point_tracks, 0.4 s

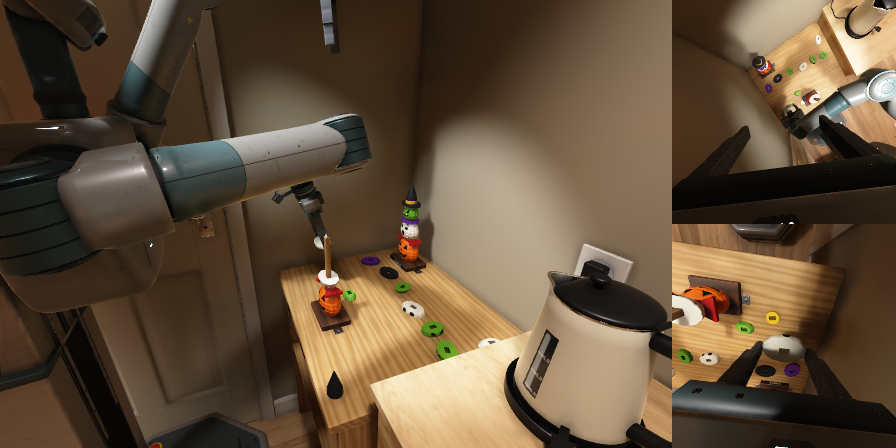R -43 51 995, 30 84 45, -32 -36 88, 78. L -8 -472 795, 10 92 37, -9 38 -92, 128. Base. Camera 577, -3 -92 -38
0: (309.6, 207.0, 0.941)
1: (326.2, 244.9, 0.951)
2: (317.8, 232.9, 1.038)
10: (326.7, -11.3, 0.751)
11: (328.8, 38.7, 0.727)
12: (334.5, 48.2, 0.863)
base: (0.000, 0.000, 0.000)

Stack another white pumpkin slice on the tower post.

0: (308.4, 179.4, 0.825)
1: (326.9, 222.4, 0.838)
2: (317.8, 212.1, 0.919)
10: (326.8, -11.5, 0.750)
11: (328.8, 38.6, 0.726)
12: (334.5, 48.0, 0.863)
